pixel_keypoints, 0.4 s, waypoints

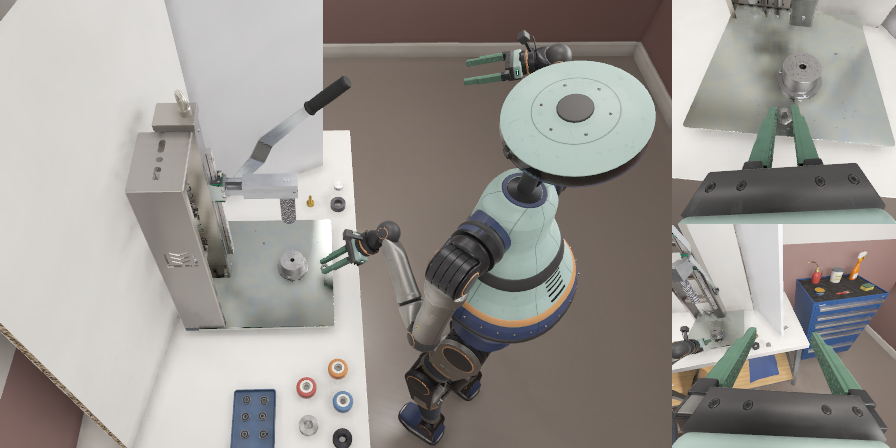R 368 -419 1609, -92 7 39, 22 -74 64, 80. L -31 122 1696, -75 43 50, -18 -86 47, 20. Camera 2372, 2 -58 -81

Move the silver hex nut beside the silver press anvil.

R676261500 L514502527485523528485531532
